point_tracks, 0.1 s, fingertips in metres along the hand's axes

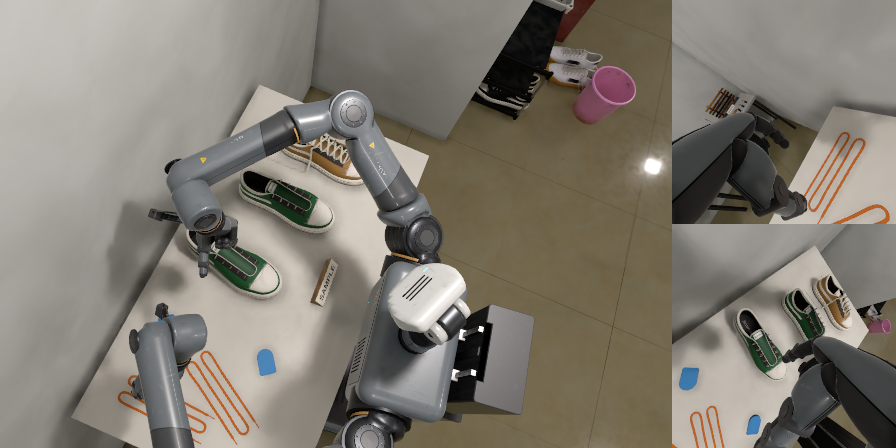R -267 68 1141, -10 82 56, 21 -53 82, 71, tips 17 -13 122, 29 105 124, 6 44 75, -13 40 67. L -378 350 1127, -3 45 89, 71 -62 33, 42, tips 17 -6 124, 27 -86 125, 6 -44 75, -13 -40 67. Base. Camera 1452, 11 -34 -93
0: (212.2, 208.4, 1.074)
1: (205.3, 266.4, 1.104)
2: (221.9, 242.4, 1.178)
3 thumb: (0.017, -0.013, 0.122)
4 index: (0.029, 0.105, 0.124)
5 middle: (0.006, 0.044, 0.075)
6 ring: (-0.013, 0.040, 0.067)
10: (144.4, 373.2, 1.020)
11: (172.8, 373.5, 1.138)
12: (149.1, 394.2, 1.117)
13 thumb: (0.017, -0.006, 0.124)
14 index: (0.027, -0.086, 0.125)
15 middle: (0.006, -0.044, 0.075)
16 ring: (-0.013, -0.040, 0.067)
base: (0.000, 0.000, 0.000)

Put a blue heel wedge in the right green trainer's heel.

0: (212.5, 208.6, 1.073)
1: (205.5, 266.6, 1.104)
2: (222.1, 242.5, 1.178)
4 index: (0.029, 0.105, 0.123)
6 ring: (-0.013, 0.040, 0.066)
10: (144.6, 373.3, 1.020)
11: (173.0, 373.6, 1.138)
12: (149.2, 394.3, 1.117)
16 ring: (-0.013, -0.040, 0.066)
base: (-0.011, 0.001, -0.111)
